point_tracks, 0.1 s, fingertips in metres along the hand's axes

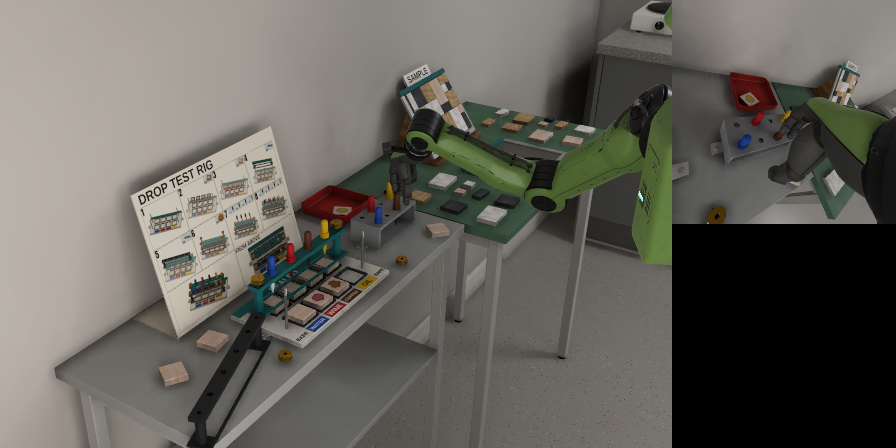R 151 -73 1937, 1 88 47, -19 -46 86, 56, tips 15 11 124, 23 82 125, 6 82 125, -10 40 66. Base. Camera 972, 0 -88 -47
0: (402.7, 143.0, 1.881)
1: (405.4, 198.6, 1.905)
2: (396.8, 184.4, 1.970)
3 thumb: (0.015, 0.011, 0.124)
4 index: (0.023, 0.082, 0.125)
5 middle: (0.006, 0.082, 0.125)
6 ring: (-0.010, 0.040, 0.066)
base: (0.000, 0.000, 0.000)

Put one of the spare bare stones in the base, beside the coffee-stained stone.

0: (402.9, 142.7, 1.881)
1: (405.5, 198.4, 1.905)
2: (396.8, 184.2, 1.971)
base: (-0.014, 0.001, -0.087)
